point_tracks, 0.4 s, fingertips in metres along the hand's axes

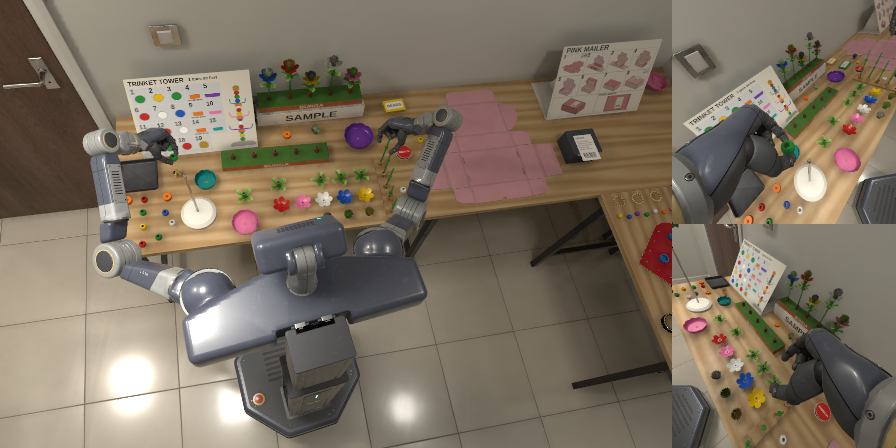R 162 -256 1648, -39 61 69, -66 -71 25, 25, tips 15 19 125, 15 74 125, 6 43 74, -10 40 66, -22 40 59. L -485 -201 1509, 32 50 81, -31 86 -41, 9, tips 15 -29 124, 15 -63 125, 6 -44 68, -10 -41 60, -21 -40 55. Base. Camera 1685, 8 -40 -91
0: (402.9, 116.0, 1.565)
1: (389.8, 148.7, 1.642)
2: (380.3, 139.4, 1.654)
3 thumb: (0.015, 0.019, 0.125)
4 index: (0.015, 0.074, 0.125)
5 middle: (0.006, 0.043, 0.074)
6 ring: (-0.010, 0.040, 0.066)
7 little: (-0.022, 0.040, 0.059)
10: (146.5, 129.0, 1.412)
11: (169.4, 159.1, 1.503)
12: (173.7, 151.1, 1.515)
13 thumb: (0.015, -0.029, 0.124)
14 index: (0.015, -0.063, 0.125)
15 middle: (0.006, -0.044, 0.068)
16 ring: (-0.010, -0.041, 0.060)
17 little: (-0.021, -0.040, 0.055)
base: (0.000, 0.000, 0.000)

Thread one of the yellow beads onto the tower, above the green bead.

0: (402.7, 115.9, 1.566)
1: (389.7, 148.6, 1.643)
2: (380.2, 139.4, 1.654)
5 middle: (0.006, 0.043, 0.075)
6 ring: (-0.010, 0.040, 0.067)
7 little: (-0.021, 0.040, 0.058)
10: (146.3, 128.9, 1.413)
11: (169.9, 157.8, 1.505)
12: (172.9, 152.4, 1.514)
13 thumb: (0.015, -0.033, 0.123)
14 index: (0.015, -0.058, 0.124)
16 ring: (-0.010, -0.042, 0.060)
17 little: (-0.021, -0.040, 0.054)
base: (0.026, -0.081, 0.096)
